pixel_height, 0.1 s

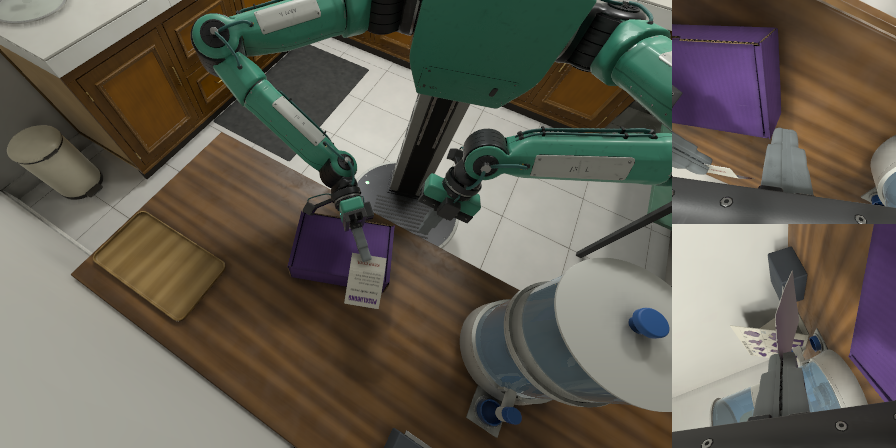R 82 639 253, 29 25 -92, 4 96 27, 0. L 218 621 315, -28 93 -23, 92 18 -35, 0. Base. Camera 806, 2 89 46, 100 -3 0

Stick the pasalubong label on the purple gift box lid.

R352233167500500500499 L417230185500501500501 B500500500
